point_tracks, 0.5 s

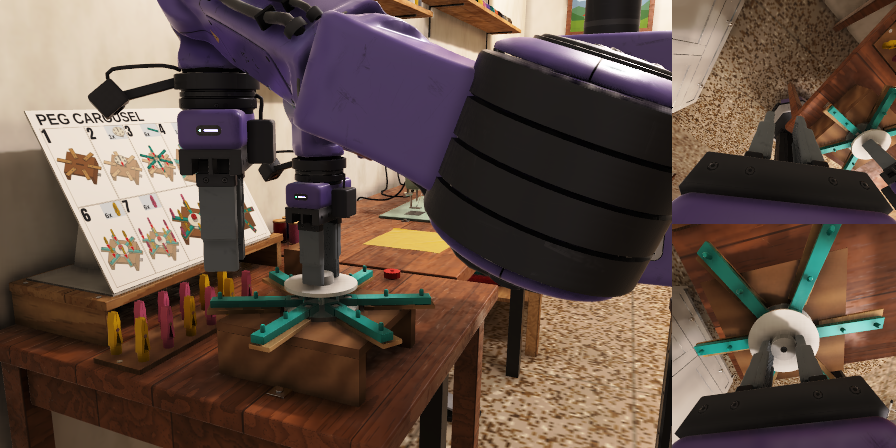R -20 63 774, 1 98 20, 46 -18 87, 33. L -98 24 511, 0 98 21, -2 -21 98, 28. Base. Camera 346, -1 -98 -21
0: (318.6, 181.1, 0.750)
1: (310.5, 275.7, 0.751)
2: (329.4, 265.6, 0.797)
10: (217.9, 111.6, 0.486)
11: (228.4, 243.8, 0.534)
12: (219.5, 257.4, 0.488)
base: (0.000, 0.000, 0.000)

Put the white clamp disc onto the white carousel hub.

0: (318.7, 194.4, 0.754)
1: (316.8, 284.9, 0.769)
2: (323.9, 280.8, 0.787)
10: (218.1, 111.5, 0.486)
11: (228.6, 243.6, 0.534)
12: (219.7, 257.2, 0.488)
